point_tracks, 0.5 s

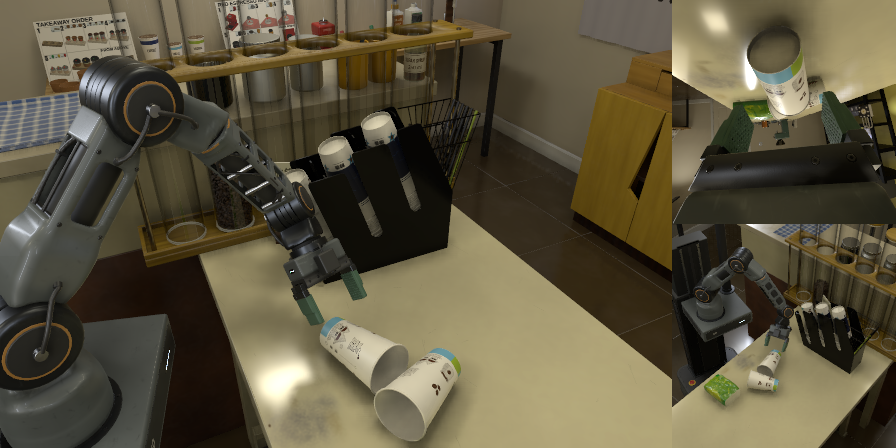R 1 140 921, 44 90 -1, 76 -37 53, 85. Base. Camera 1567, -3 -84 -54
0: (304.9, 241.4, 0.922)
1: (311.6, 317.9, 0.893)
2: (358.1, 290.3, 0.949)
base: (0.000, 0.000, 0.000)

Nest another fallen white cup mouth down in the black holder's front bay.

0: (310.1, 266.8, 0.941)
1: (318.2, 341.9, 0.911)
2: (361.7, 314.1, 0.967)
